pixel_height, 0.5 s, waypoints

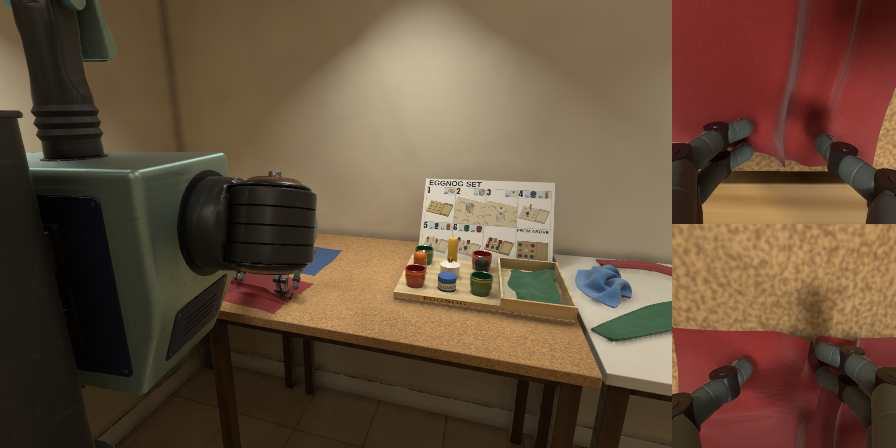R -146 491 1040, -4 100 -7, -37 -8 -93, 52, tips 0 -35 146, 12 33 146, -12 34 147. L -332 488 1107, -2 100 -4, -35 -5 -94, 51, tips 0 35 146, 12 -33 147, -12 -34 147. Base. Camera 510, -1 28 96, 100 2 0

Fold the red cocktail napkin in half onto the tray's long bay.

R289289014501500500501t500500500i500500500m500501500 L231278021500500500501t500500500i500500500m500500500 B501500500
